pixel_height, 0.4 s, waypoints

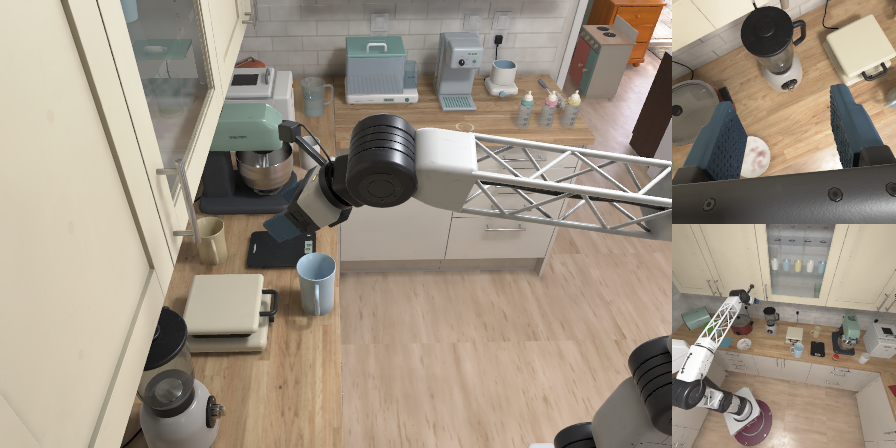R -79 512 623, -73 65 22, 28 0 96, 65. Camera 1206, 0 65 76, 100 1 0

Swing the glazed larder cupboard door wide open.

R276208686503495510500
